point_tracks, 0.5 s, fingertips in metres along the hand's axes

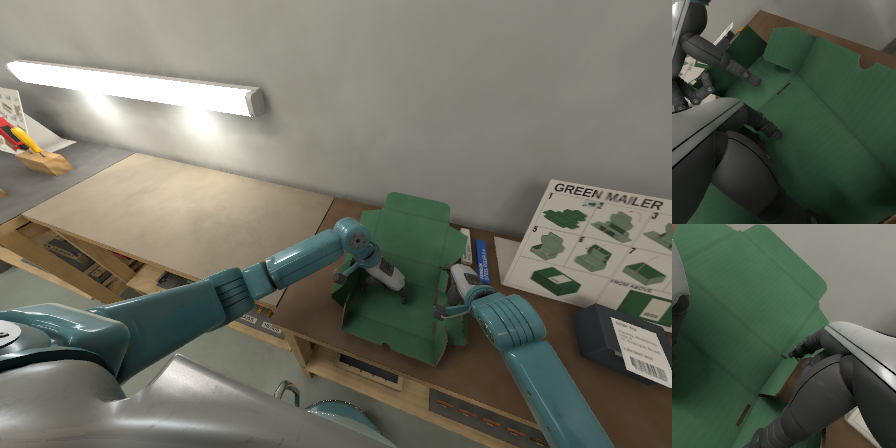R 279 168 570, -2 53 85, 28 -81 52, 74, tips 15 -13 123, 15 109 122, 6 43 74. L 129 192 606, 0 68 73, -95 -22 21, 67, tips 17 9 122, 16 -102 124, 7 -44 74. Base. Head 19 47. Camera 587, 0 -69 -73
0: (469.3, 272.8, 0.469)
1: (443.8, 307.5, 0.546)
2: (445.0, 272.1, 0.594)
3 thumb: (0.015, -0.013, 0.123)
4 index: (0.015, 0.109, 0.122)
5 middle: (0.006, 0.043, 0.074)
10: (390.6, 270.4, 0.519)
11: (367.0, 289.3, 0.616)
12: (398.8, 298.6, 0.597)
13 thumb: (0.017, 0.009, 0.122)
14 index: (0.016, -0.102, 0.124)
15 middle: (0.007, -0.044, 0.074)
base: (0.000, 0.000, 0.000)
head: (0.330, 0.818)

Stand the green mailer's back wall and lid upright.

0: (464.5, 278.7, 0.452)
1: (437.5, 311.9, 0.532)
2: (444.9, 278.4, 0.575)
4 index: (0.016, 0.101, 0.124)
5 middle: (0.006, 0.044, 0.074)
10: (390.0, 274.2, 0.531)
11: (366.9, 291.9, 0.626)
12: (392.4, 300.1, 0.614)
13 thumb: (0.016, 0.008, 0.122)
14 index: (0.015, -0.090, 0.127)
